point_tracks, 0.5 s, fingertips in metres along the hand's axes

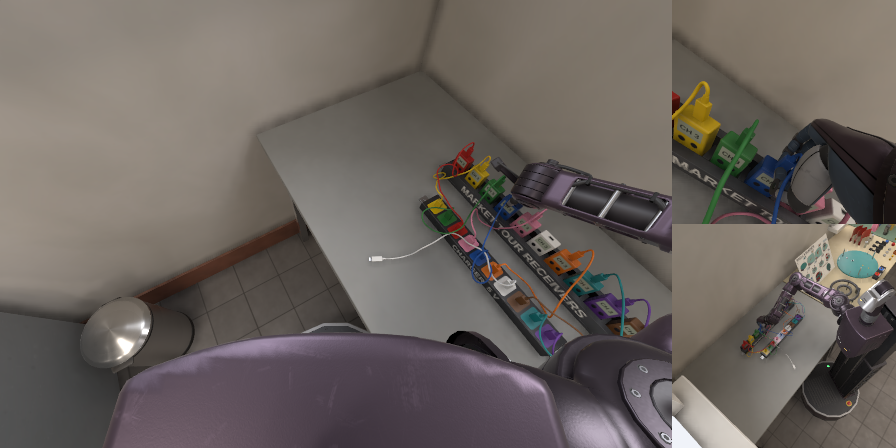R 426 -54 634, 2 35 94, 90 -41 14, 0, tips 15 28 91, 16 43 93, 5 38 53, -8 36 47, -19 35 43. Base. Head 0 63. Camera 1433, 0 -45 -89
0: (552.7, 173.8, 0.521)
1: (511.3, 202.0, 0.632)
2: (518.3, 198.5, 0.635)
3 thumb: (0.015, 0.028, 0.091)
4 index: (0.016, 0.043, 0.093)
5 middle: (0.005, 0.038, 0.053)
6 ring: (-0.008, 0.036, 0.047)
7 little: (-0.019, 0.035, 0.043)
base: (0.000, 0.000, 0.000)
head: (-0.001, 1.099)

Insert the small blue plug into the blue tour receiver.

0: (551.6, 174.6, 0.524)
1: (508.0, 203.9, 0.633)
2: (520.0, 197.9, 0.638)
3 thumb: (0.014, 0.019, 0.091)
4 index: (0.014, 0.061, 0.091)
5 middle: (0.005, 0.037, 0.063)
6 ring: (-0.008, 0.034, 0.054)
7 little: (-0.017, 0.033, 0.049)
head: (0.002, 1.098)
